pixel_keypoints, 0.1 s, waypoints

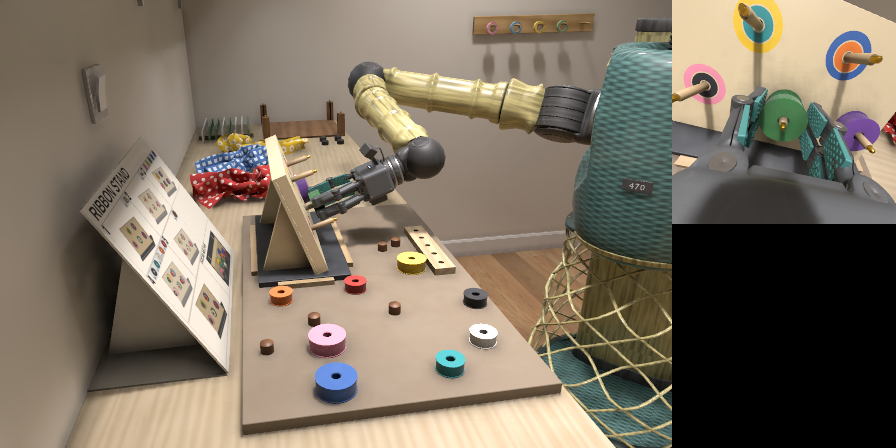R -30 -47 1099, -92 39 -1, -16 -37 92, 53. Base. Camera 1262, -2 -93 -37

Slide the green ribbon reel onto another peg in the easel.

R530436501478477505474462496 B500500500
